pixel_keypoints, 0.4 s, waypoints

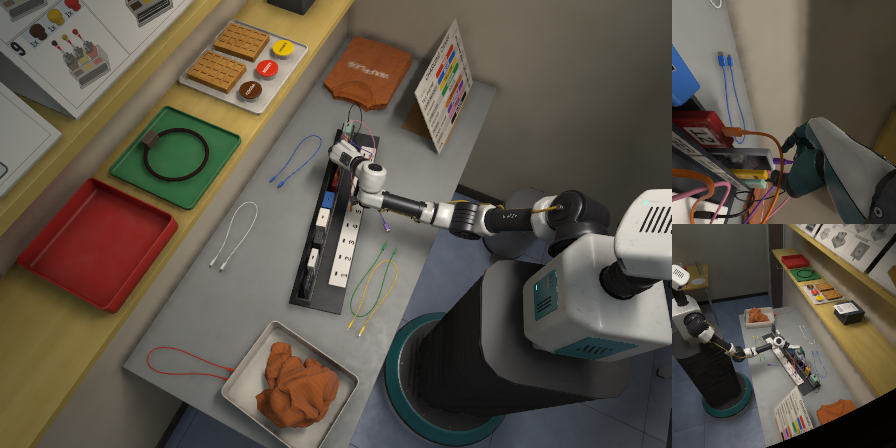R 22 -247 1457, 7 -42 90, -92 -37 -10, 17, tips 15 26 124, 15 71 125, 7 45 69, -10 41 62, -21 39 56. Base. Camera 1352, 2 -45 -89

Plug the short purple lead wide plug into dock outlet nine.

R503404499509391498501387499t500500500i500497500m499499505r500500503l500500503 B500500500
